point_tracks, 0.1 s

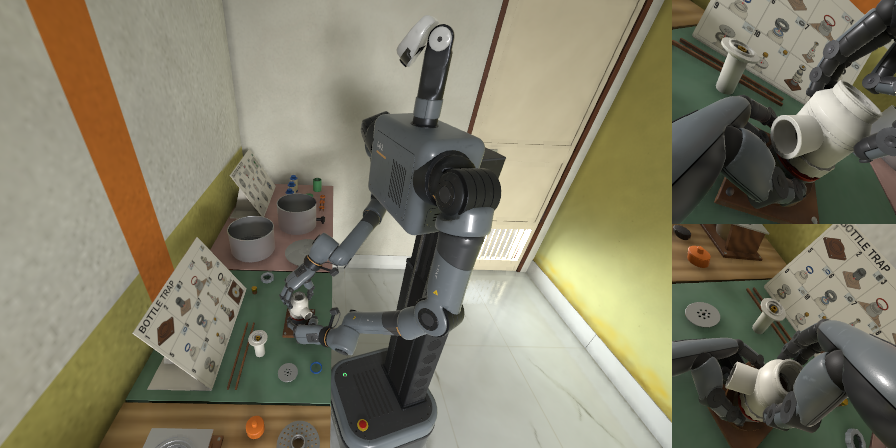R -128 266 1057, -2 84 54, -90 22 -37, 54, tips 15 11 123, 27 82 125, 6 83 125, -14 43 56. L -129 344 1097, -30 -17 94, 93 -26 25, 35, tips 17 -12 124, 27 -82 125, 6 -45 63, -14 -42 57. Base. Camera 930, 4 -84 -54
0: (296.5, 273.5, 0.991)
1: (308.3, 295.9, 1.070)
2: (288.2, 302.5, 1.043)
3: (0.015, 0.011, 0.123)
4: (0.027, 0.082, 0.125)
5: (0.006, 0.083, 0.125)
6: (-0.014, 0.043, 0.056)
10: (306.4, 335.0, 0.984)
11: (306.7, 315.2, 1.104)
12: (292.1, 320.3, 1.090)
13: (0.017, -0.012, 0.124)
14: (0.027, -0.082, 0.125)
15: (0.006, -0.045, 0.063)
16: (-0.014, -0.042, 0.057)
base: (0.000, 0.000, 0.000)

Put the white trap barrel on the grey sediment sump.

0: (296.2, 274.1, 0.991)
1: (306.5, 299.6, 1.057)
2: (289.6, 299.3, 1.057)
3: (0.020, 0.040, 0.117)
4: (0.026, 0.066, 0.123)
5: (0.006, 0.067, 0.122)
6: (-0.013, 0.042, 0.057)
10: (306.2, 334.9, 0.985)
11: (304.5, 315.9, 1.103)
12: (294.0, 319.6, 1.093)
13: (0.021, -0.044, 0.116)
14: (0.024, -0.050, 0.117)
16: (-0.013, -0.042, 0.057)
